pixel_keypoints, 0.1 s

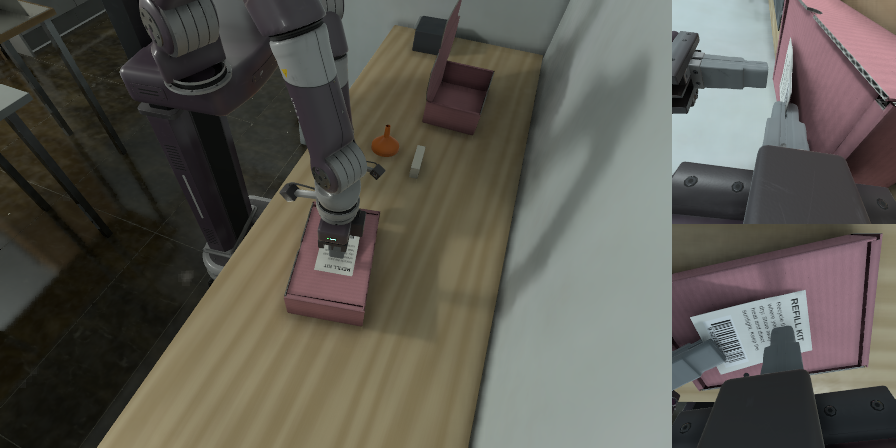R 2 51 718, -1 60 80, -20 78 -59, 0. L 12 -4 784, 2 90 -43, 3 43 90, 0. Base. Camera 714, 0 -60 -80

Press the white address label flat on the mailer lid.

R501488524501538520499551521 L503424502505499498505494506 B500500500
